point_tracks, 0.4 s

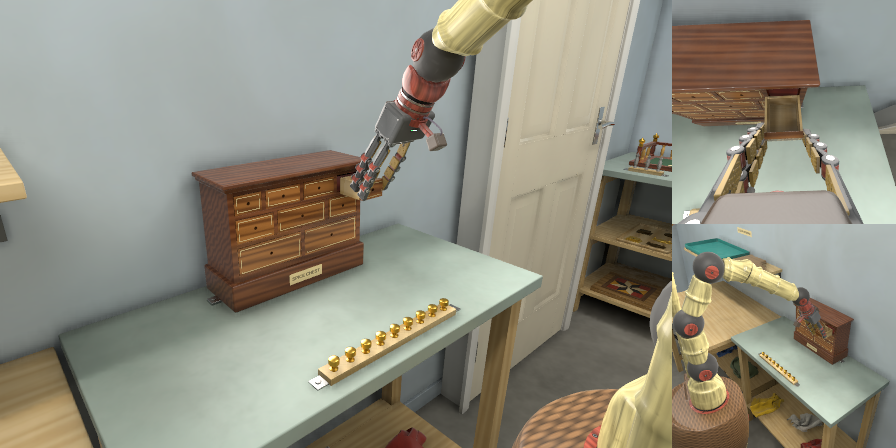R 76 -82 893, -32 68 66, 77 -23 60, 56. Base. Camera 462, 0 -94 -35
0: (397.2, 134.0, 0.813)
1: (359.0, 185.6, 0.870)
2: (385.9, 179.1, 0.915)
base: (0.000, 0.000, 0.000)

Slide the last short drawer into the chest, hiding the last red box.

0: (393.9, 132.9, 0.821)
1: (358.5, 183.6, 0.882)
2: (381.6, 178.2, 0.920)
